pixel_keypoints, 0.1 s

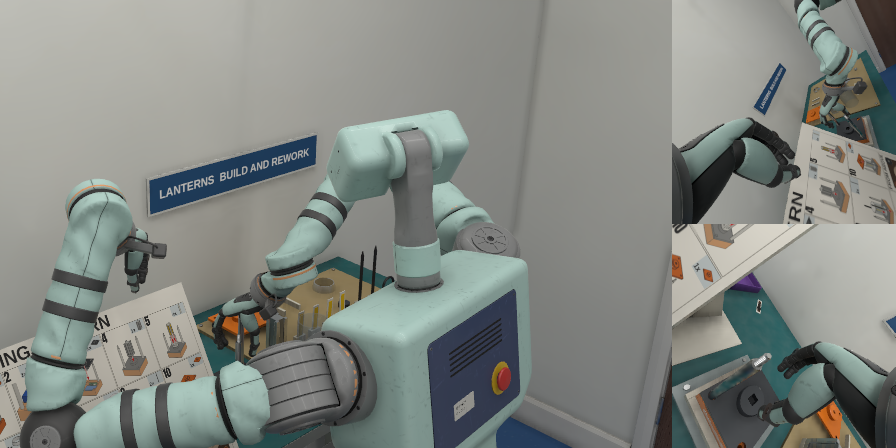R -174 215 1670, -4 92 39, -90 -21 38, 47, tips 13 9 105, 20 69 105, 6 69 105. L -295 84 1402, -4 84 54, -6 54 -84, 9, tips 13 -29 105, 18 -50 105, 4 -50 106. Base. Camera 957, 5 -92 -39

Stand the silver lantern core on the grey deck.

R399550495414649496385635495t500501500i500500500 L295481500299591501303576499i500500499m500500500 B500500500
